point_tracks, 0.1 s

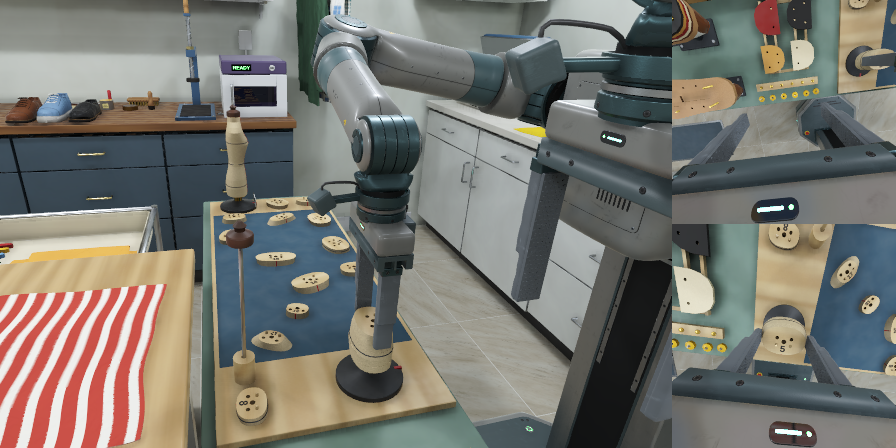R 52 140 663, -3 92 40, -24 -40 89, 78. L 191 84 352, -3 92 40, -27 -39 88, 128. Base. Camera 509, 3 -92 -40
0: (377.1, 245.3, 0.615)
1: (382.5, 340.9, 0.620)
2: (361.3, 301.1, 0.707)
10: (628.4, 183.6, 0.304)
11: (523.2, 283.1, 0.417)
12: (671.5, 403.4, 0.287)
base: (0.000, 0.000, 0.000)

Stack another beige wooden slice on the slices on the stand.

0: (376.4, 246.7, 0.616)
1: (383.6, 345.6, 0.614)
2: (359.3, 299.6, 0.714)
10: (627.9, 183.9, 0.304)
11: (522.9, 283.4, 0.417)
12: (671.2, 403.7, 0.287)
